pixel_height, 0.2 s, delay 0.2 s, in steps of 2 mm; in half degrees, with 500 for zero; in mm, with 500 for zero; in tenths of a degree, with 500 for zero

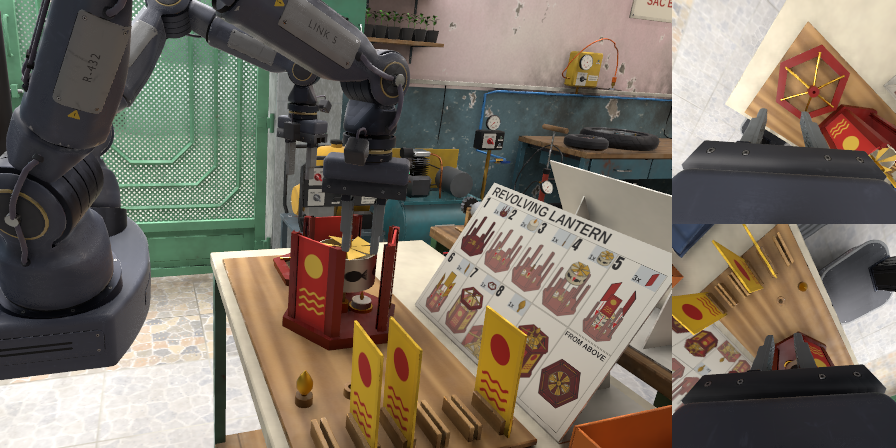R 51 247 679, 0 100 1, -99 0 14, 28. L -65 258 1159, -1 100 0, 79 0 -61, 48. Base. Camera 1251, 2 31 95, 100 -7 0

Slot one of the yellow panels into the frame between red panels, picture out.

R373282495499455501500 L299171496 B500500500
